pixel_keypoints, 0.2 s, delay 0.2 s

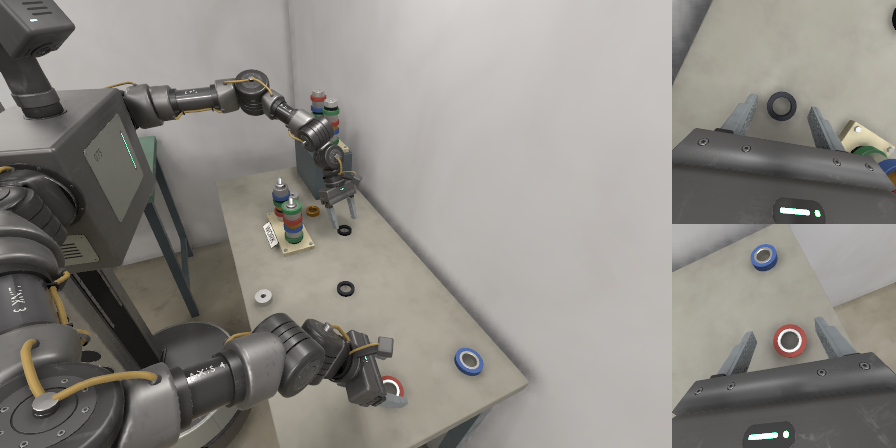R 106 294 603, 68 47 56, 21 61 -77, 82. L 28 -13 1017, 24 91 35, -74 40 -54, 71. Base. Camera 667, 1 -78 -62

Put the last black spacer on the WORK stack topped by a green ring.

R513706501 L499451518498510520516495514
